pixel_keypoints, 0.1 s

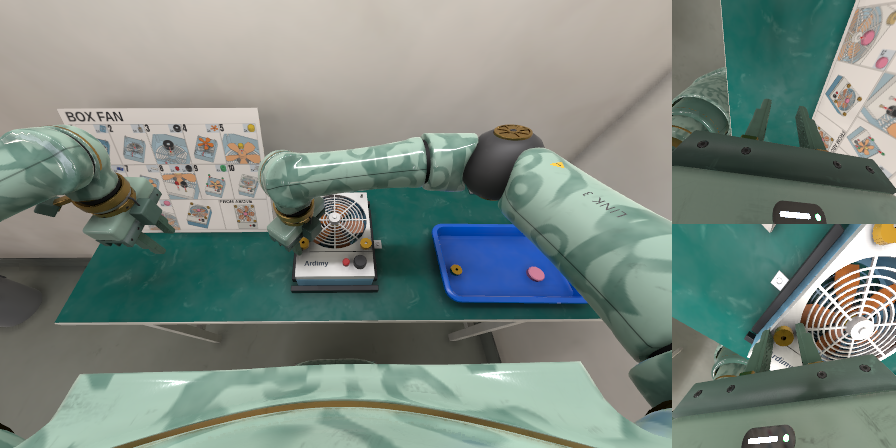R -73 42 534, 0 53 85, 59 -69 43, 33. L -348 29 479, 0 53 85, 4 -85 53, 36. Base. Camera 563, 0 -53 -85

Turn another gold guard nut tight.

R458481502465542496468511506 L280466500332503500320539500 B500500500
